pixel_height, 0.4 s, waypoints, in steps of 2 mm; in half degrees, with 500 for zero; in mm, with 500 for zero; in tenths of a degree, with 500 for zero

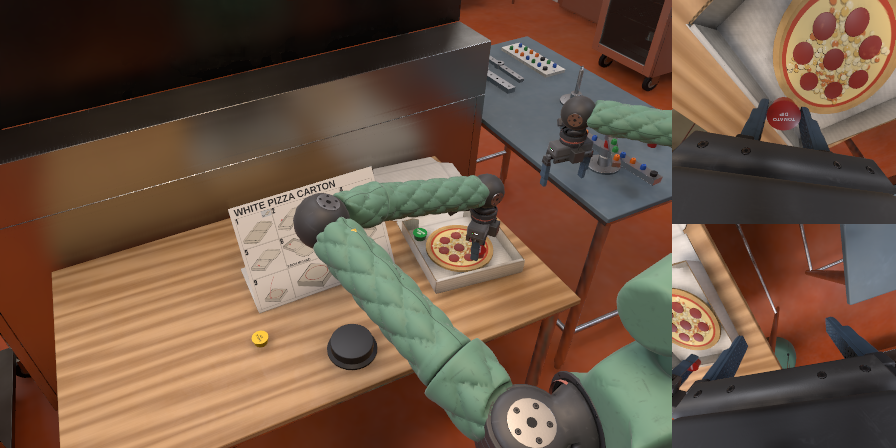R 590 1004 1319, 0 100 0, 96 0 26, 110. L 328 1116 1149, -1 100 -1, 50 1 87, 42. Base. Camera 2023, -4 65 76, 100 6 0

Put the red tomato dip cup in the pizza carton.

R562176509500500500499 L501247441500500500498 B500500500
